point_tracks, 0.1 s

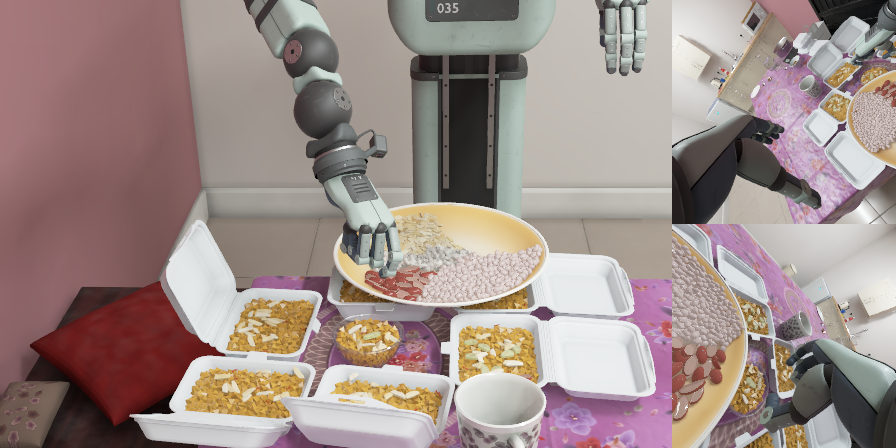R 40 56 1235, -4 94 33, 53 30 -79, 29, tips 13 11 91, 13 68 91, 5 37 62, -8 34 55. L 330 -207 1249, 5 89 46, 10 -46 88, 81, tips 13 10 103, 18 -89 104, 3 -89 105, -11 -90 102. Camera 1482, -5 -89 -46
0: (373.5, 173.9, 1.195)
1: (357.3, 263.6, 1.255)
2: (380.1, 277.5, 1.216)
3: (0.013, 0.011, 0.091)
4: (0.013, 0.068, 0.091)
5: (0.005, 0.037, 0.062)
6: (-0.008, 0.034, 0.055)
10: (617.3, -49.5, 1.194)
11: (604.2, 38.1, 1.293)
12: (615.4, 64.8, 1.205)
13: (0.013, 0.010, 0.103)
14: (0.018, -0.089, 0.104)
15: (0.003, -0.089, 0.105)
16: (-0.011, -0.090, 0.102)

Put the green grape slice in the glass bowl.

0: (370.5, 134.5, 1.208)
1: (354.5, 225.0, 1.268)
2: (377.1, 237.6, 1.230)
5: (0.005, 0.036, 0.063)
10: (616.9, -49.8, 1.194)
11: (603.9, 37.9, 1.293)
12: (615.1, 64.4, 1.205)
